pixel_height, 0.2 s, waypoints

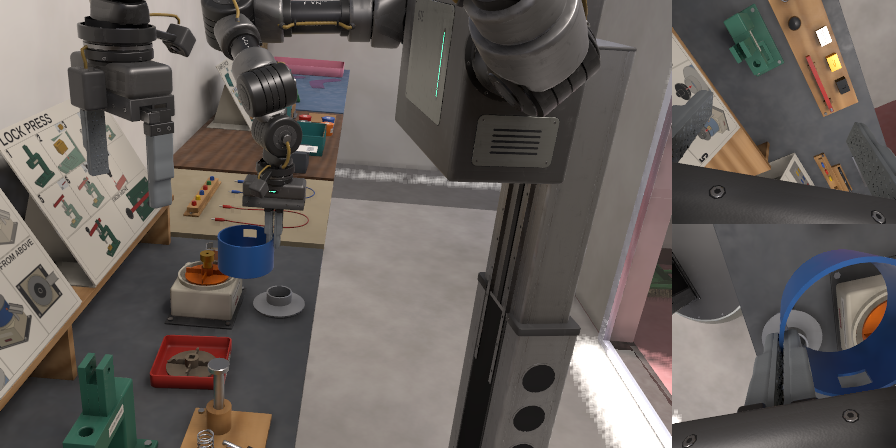R -85 487 1057, 0 100 0, -100 0 3, 3. L -200 217 602, 0 100 0, 74 0 -68, 110. Base. Camera 685, 3 39 92, 100 -7 0

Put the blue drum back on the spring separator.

R250228201500500500498 L126176468500500500500 B500500500
